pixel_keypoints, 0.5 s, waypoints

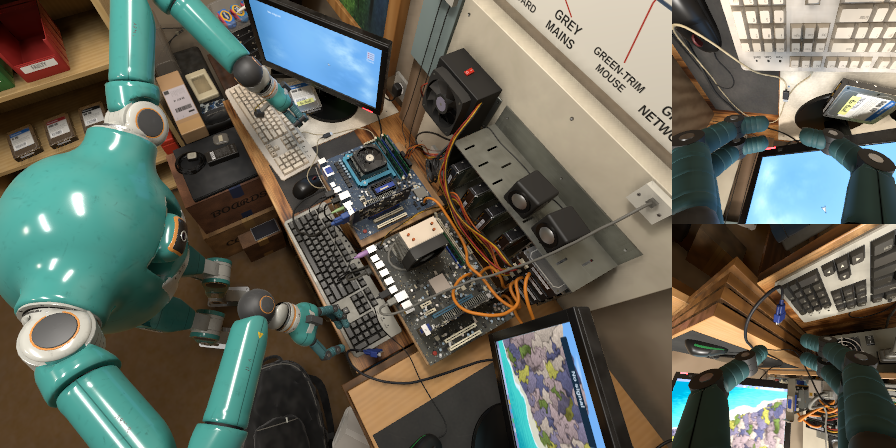R 10 258 825, 69 41 59, 6 -85 52, 36, tips 0 -27 145, 12 26 147, -12 26 147. L -112 -336 1091, 45 18 87, -46 -79 40, 30, tips 0 24 130, 12 -23 131, -12 -23 131. Base. Camera 1776, 2 -42 -91

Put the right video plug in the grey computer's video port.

R483649538514684544515658535t500510498i500492499m500492499 L439306499459327499466343499t500500500i500500500m500500500
